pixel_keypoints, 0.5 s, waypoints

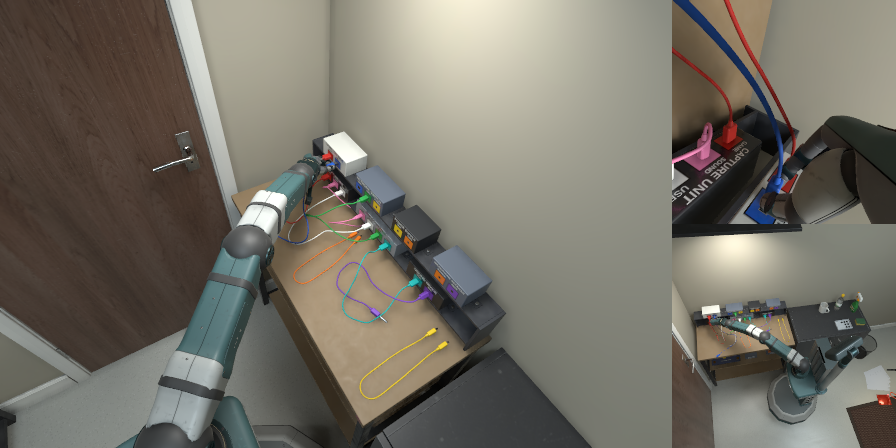R -23 -196 1236, 72 -9 69, -62 -53 58, 3, tips 17 34 124, 16 59 126, 7 45 62. Base. Camera 977, 3 -65 -76

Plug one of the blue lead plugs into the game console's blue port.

R466409503495411504493409500t500523491i504478491m500500500 B500500500
